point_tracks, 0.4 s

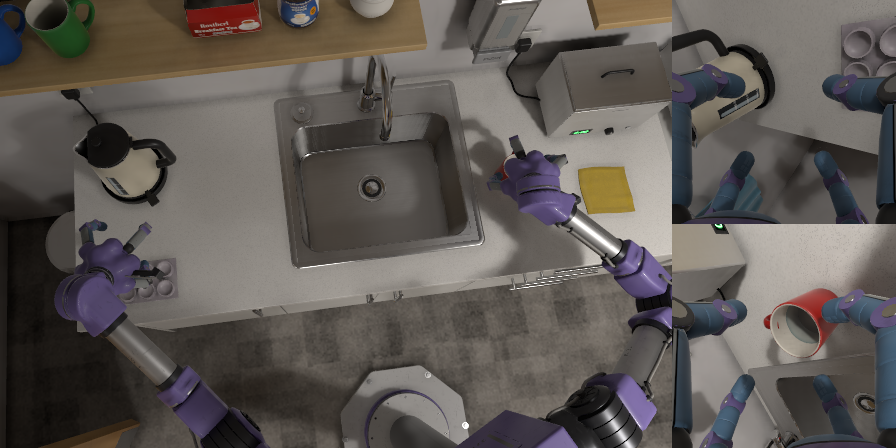R 483 -144 1403, 20 -31 93, -90 33 30, 105, tips 0 -62 179, 62 0 179, 0 63 179, -63 0 179. L -502 54 1284, -10 -32 94, 64 70 31, 107, tips 0 63 178, 64 0 179, 0 -64 178, -64 0 179. Camera 2381, 1 -24 -97
0: (528.6, 177.8, 1.291)
1: (546.9, 158.2, 1.385)
2: (498.6, 175.7, 1.422)
3: (0.000, -0.062, 0.179)
4: (0.062, 0.000, 0.179)
5: (0.000, 0.063, 0.179)
6: (-0.063, 0.000, 0.179)
10: (107.2, 266.2, 1.171)
11: (142.3, 264.2, 1.304)
12: (101.2, 227.0, 1.264)
13: (0.000, 0.063, 0.178)
14: (0.064, 0.000, 0.179)
15: (0.000, -0.064, 0.178)
16: (-0.064, 0.000, 0.179)

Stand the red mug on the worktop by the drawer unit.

0: (537.7, 175.3, 1.214)
1: (556.6, 155.1, 1.307)
2: (505.1, 173.7, 1.344)
10: (107.2, 266.1, 1.171)
11: (142.4, 264.1, 1.304)
12: (101.2, 226.9, 1.264)
14: (0.063, 0.001, 0.179)
15: (-0.001, -0.064, 0.179)
16: (-0.064, 0.001, 0.179)
